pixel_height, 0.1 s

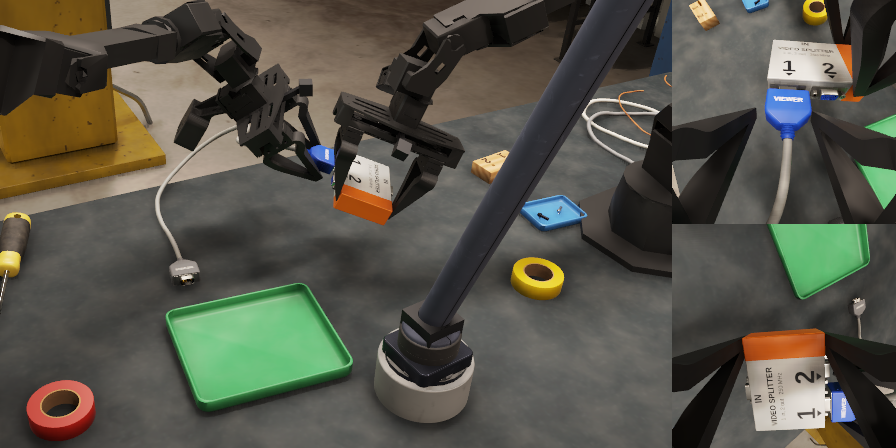R 68 522 824, -34 93 -14, -94 -34 -1, 65. L 3 513 886, 61 79 5, -1 7 -100, 50. Camera 636, 4 56 83, 100 -6 0

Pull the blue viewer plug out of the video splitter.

R365198114500500500494 L317164120501499498501
